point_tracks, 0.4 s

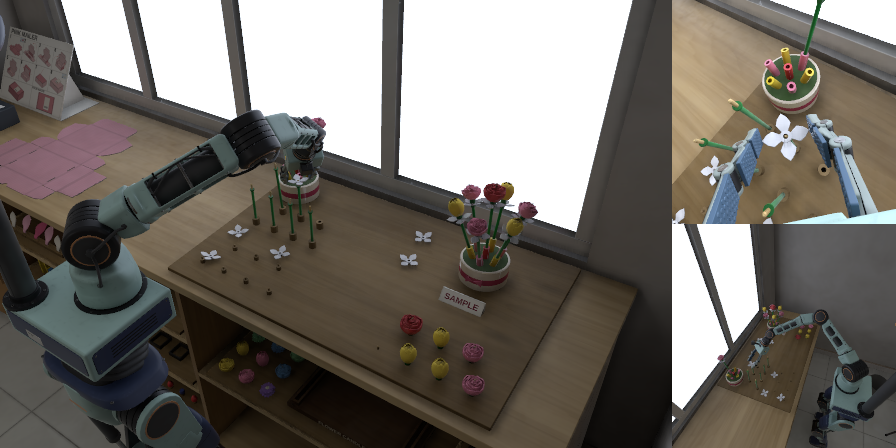R -109 -139 1830, -15 29 95, 96 -18 20, 62. Base. Camera 1152, -3 -80 -60
0: (301.1, 158.2, 1.716)
1: (283.0, 176.8, 1.821)
2: (311.0, 172.0, 1.838)
base: (0.000, 0.000, 0.000)

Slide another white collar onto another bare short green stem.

0: (301.4, 161.3, 1.722)
1: (284.0, 179.5, 1.828)
2: (310.7, 175.0, 1.844)
